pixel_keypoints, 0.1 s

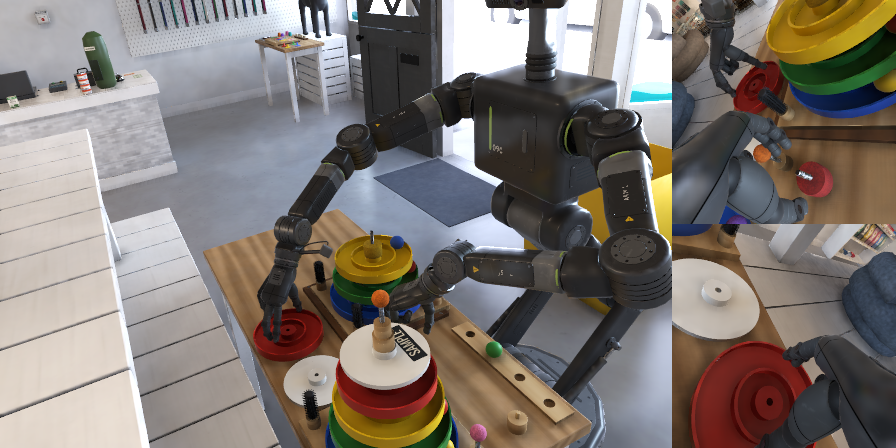R -121 237 1255, 10 87 48, -47 47 -75, 96, tips 15 -11 123, 24 105 125, 6 105 126, -10 40 66, -21 39 60. L 164 221 1136, 11 87 48, 88 14 -45, 56, tips 15 -11 125, 24 -82 126, 7 -82 125, -10 -40 66, -22 -39 60. Base. Camera 845, -10 -87 -48

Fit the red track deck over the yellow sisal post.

R442583500462623500436666500t500499500i500499500m500500500r500500499l500500499 L571584503591656502555644504t500500500i500500500m500499500r500500499l500500500 B500500500
